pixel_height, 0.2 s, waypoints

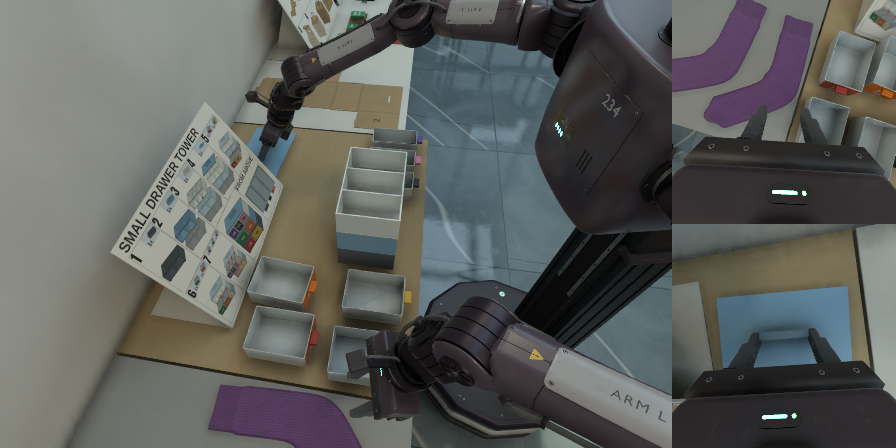R -232 785 889, -43 90 11, 25 -1 97, 69. L 10 662 170, -50 86 -3, -5 0 100, 47. Base. Camera 812, -3 79 61, 100 4 0

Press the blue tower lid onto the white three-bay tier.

R266146027500500500490 L356391150 B500500500
